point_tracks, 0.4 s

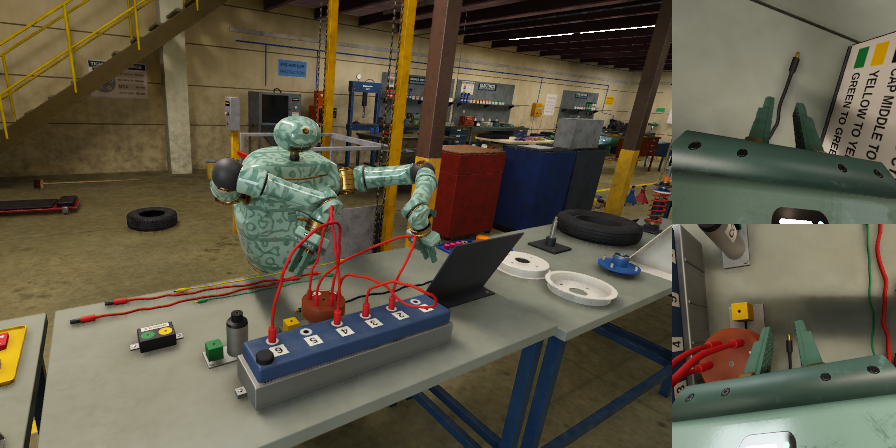R -118 133 1150, -45 89 -4, -61 -27 75, 28. L 330 117 1399, 36 75 56, 59 28 -76, 25. Base. Camera 627, 6 -95 -31
0: (313.0, 231.9, 1.156)
1: (298.8, 272.1, 1.132)
2: (289.8, 266.1, 1.168)
10: (420.9, 231.0, 1.332)
11: (434.0, 258.5, 1.382)
12: (424.1, 254.0, 1.416)
base: (0.000, 0.000, 0.000)

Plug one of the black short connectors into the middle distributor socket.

0: (324.4, 249.2, 1.209)
1: (309.6, 286.3, 1.163)
2: (298.5, 280.8, 1.194)
10: (428.2, 238.7, 1.376)
11: (446.5, 261.2, 1.423)
12: (437.7, 256.6, 1.460)
